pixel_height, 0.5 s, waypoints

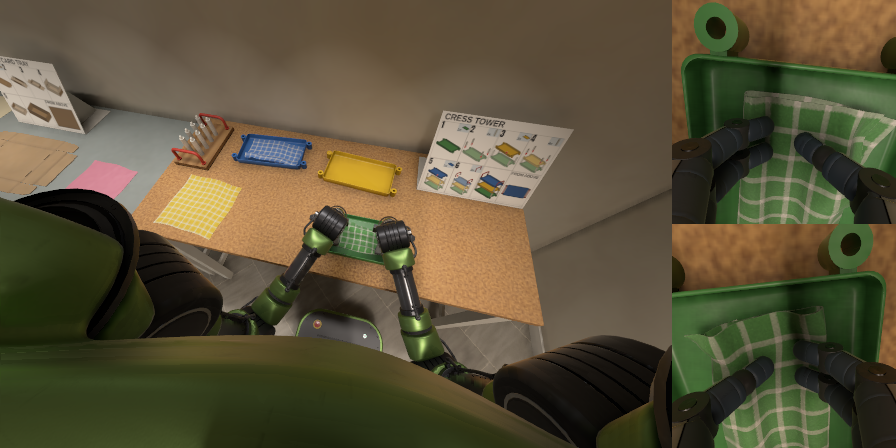R 163 753 305, 0 100 -1, -24 -1 -97, 15, tips 0 -17 145, 12 16 147, -12 15 146. L -1 752 344, 0 100 -1, 22 1 98, 16, tips 0 17 145, 12 -16 147, -12 -16 147. Base. Camera 775, 0 89 46, 100 0 0

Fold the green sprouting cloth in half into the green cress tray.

R380241022500500500502t500498500i500500500m500500500 L336232022500500500501t500500500i500500500m500500500 B500500500
